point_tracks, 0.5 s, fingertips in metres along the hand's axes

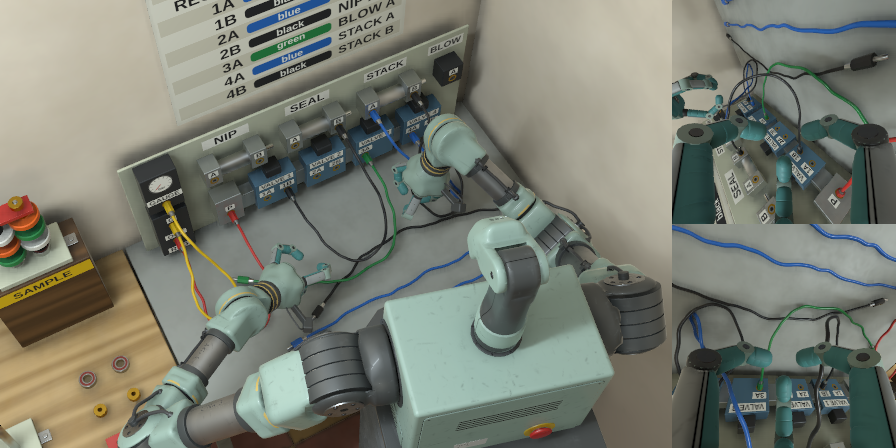R 151 -46 1885, -23 45 86, -96 5 -29, 29, tips 0 -23 132, 20 11 132, -20 11 133. L -50 84 1836, 50 -31 81, -22 85 47, 42, tips 0 29 132, 25 -14 133, -25 -14 132. Base. Camera 1761, -1 -51 -86
0: (428.4, 170.8, 1.782)
1: (420.7, 199.7, 1.892)
2: (398.0, 200.8, 1.878)
3 thumb: (0.000, -0.023, 0.132)
4 index: (0.020, 0.011, 0.132)
5 middle: (-0.020, 0.011, 0.133)
10: (276.3, 287.9, 1.739)
11: (306.2, 278.4, 1.851)
12: (312.8, 252.4, 1.822)
13 thumb: (0.000, 0.029, 0.132)
14 index: (0.025, -0.014, 0.133)
15 middle: (-0.025, -0.014, 0.132)
base: (0.000, 0.000, 0.000)

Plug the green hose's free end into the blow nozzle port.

0: (424.2, 194.4, 1.834)
1: (416.1, 217.0, 1.948)
2: (398.0, 227.5, 1.927)
4 index: (0.020, 0.012, 0.133)
10: (286.4, 270.9, 1.745)
11: (299.6, 281.7, 1.864)
12: (316.8, 256.8, 1.853)
14 index: (0.026, -0.015, 0.132)
